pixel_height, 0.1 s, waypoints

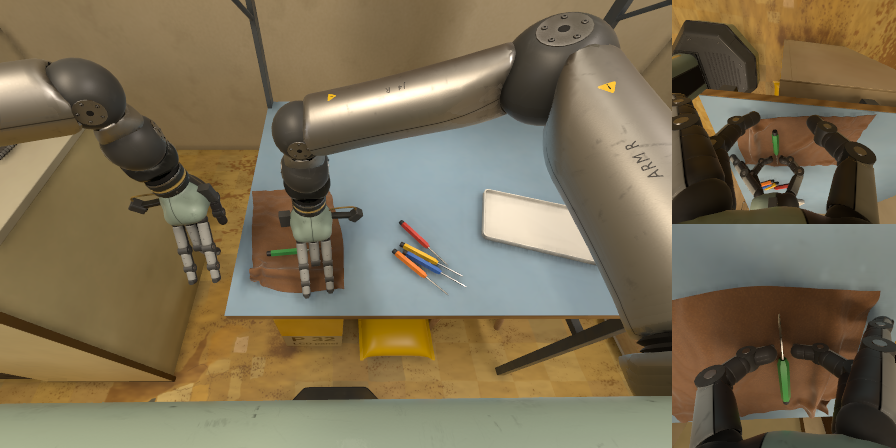R -45 571 327, 1 100 -6, 13 -6 -99, 14, tips 0 -17 129, 23 96 135, 0 15 131, -23 103 129. L -234 507 330, 18 98 0, -3 0 100, 54, tips 0 36 145, 23 -101 131, 0 -36 147, -23 -102 129. Base. Camera 578, 0 82 57, 100 0 0

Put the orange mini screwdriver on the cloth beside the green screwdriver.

R314245026500500500499t500501500i500504496m500500500r500500500 L217232071500501500501t500500500i500497497m500500500r500500500 B500500500
